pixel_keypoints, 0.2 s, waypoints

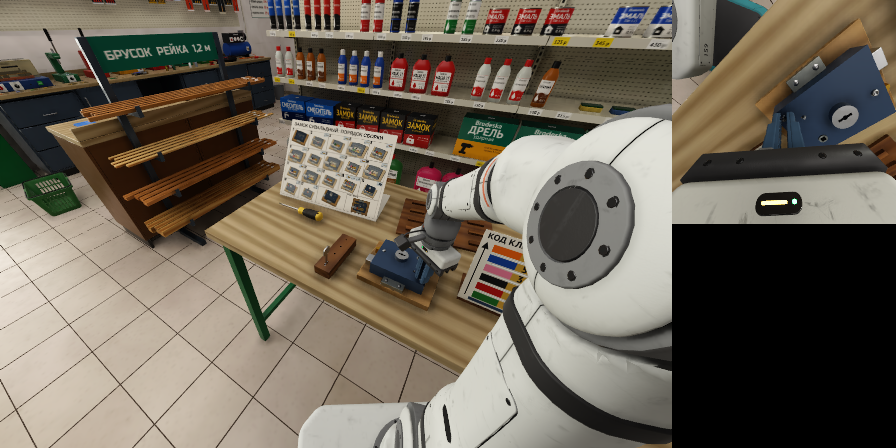R 214 129 608, 0 77 64, -42 -58 70, 7. Base. Camera 563, 0 -77 -64

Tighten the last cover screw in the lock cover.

R597525501585581504584572498
